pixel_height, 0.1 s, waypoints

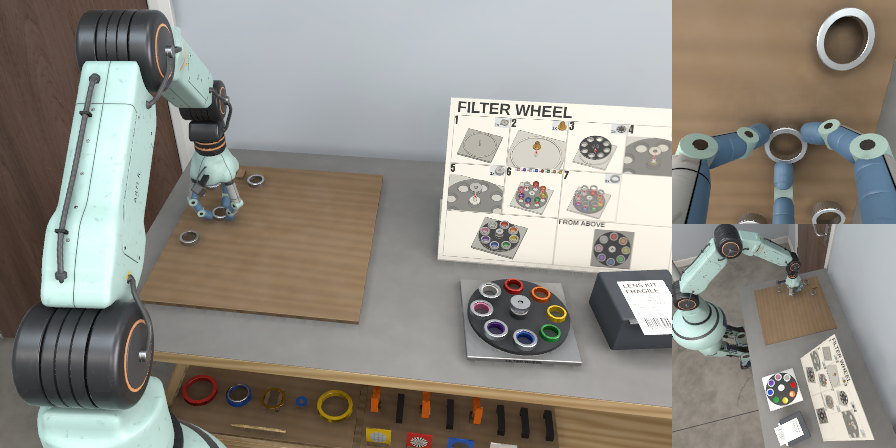R -253 806 1046, 0 100 0, -78 0 63, 32, tips 0 -23 146, 22 13 146, -22 12 146. Base. Camera 829, -1 63 78, 100 2 0

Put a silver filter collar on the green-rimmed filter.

R220208027499500500486t500510496i486491494m513493494 B499500500
